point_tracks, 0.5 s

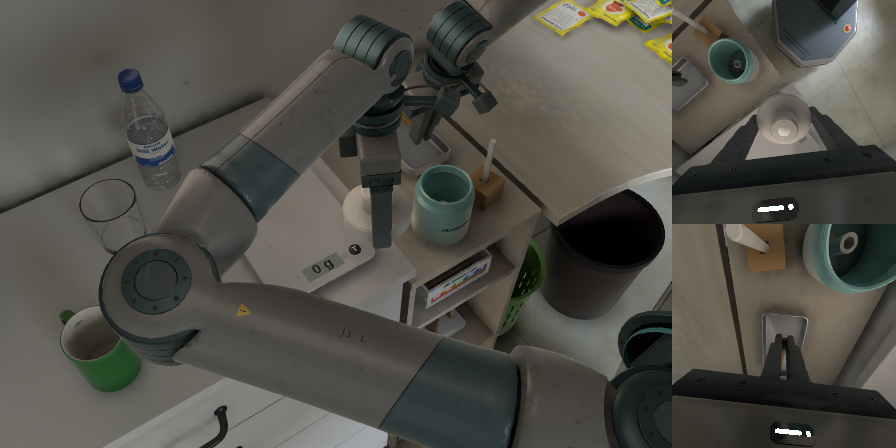R 147 -156 1185, -10 42 90, -87 40 -28, 9. L 57 -19 938, 7 63 77, 7 77 -63, 92. Base. Camera 1661, -2 -61 -79
0: (435.4, 91.8, 1.076)
1: (426.5, 129.7, 1.189)
2: (412.6, 135.7, 1.181)
10: (374.6, 146.4, 0.845)
11: (381.3, 241.4, 0.902)
12: (372.2, 179.2, 0.974)
base: (0.000, 0.000, 0.000)

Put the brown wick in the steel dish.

0: (435.2, 101.5, 1.092)
1: (425.1, 137.9, 1.204)
2: (413.0, 143.5, 1.196)
10: (374.6, 146.3, 0.845)
11: (380.9, 238.3, 0.905)
12: (372.6, 181.7, 0.970)
